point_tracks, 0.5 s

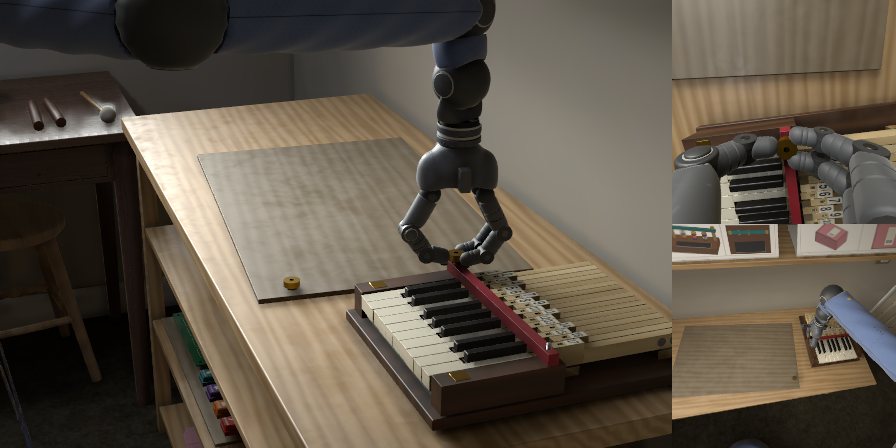R 166 53 1580, 0 93 38, 99 -5 12, 10, tips 0 -18 158, 15 15 159, -15 15 159. Base. Camera 714, -1 -93 -37
0: (456.1, 180.8, 1.535)
1: (442.2, 261.5, 1.578)
2: (463.3, 260.3, 1.582)
3: (0.000, -0.018, 0.158)
4: (0.015, 0.015, 0.159)
5: (-0.015, 0.015, 0.159)
base: (0.000, 0.000, 0.000)

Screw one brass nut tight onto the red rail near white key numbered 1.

0: (454.9, 180.5, 1.537)
1: (441.8, 258.1, 1.590)
2: (462.7, 262.9, 1.574)
3: (0.000, -0.020, 0.158)
4: (0.015, 0.017, 0.159)
5: (-0.015, 0.017, 0.159)
